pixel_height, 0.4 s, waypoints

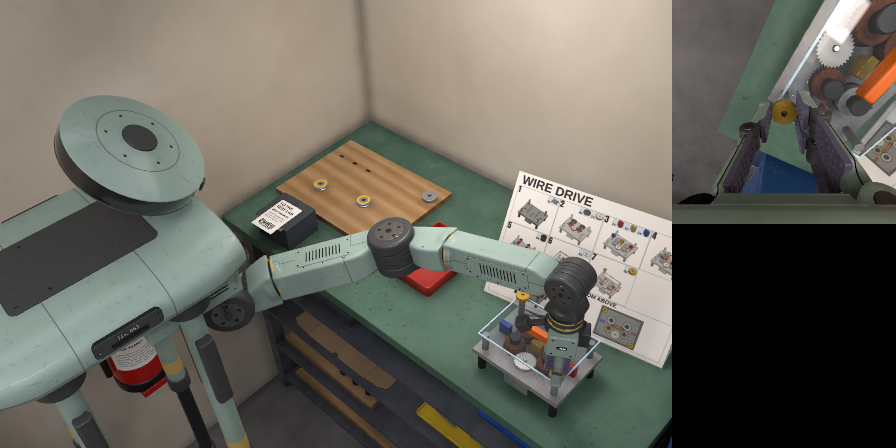R 301 1201 880, 0 100 0, 28 0 96, 26. Camera 1335, -7 66 75, 99 10 0

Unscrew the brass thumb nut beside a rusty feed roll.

R556370135500398500492
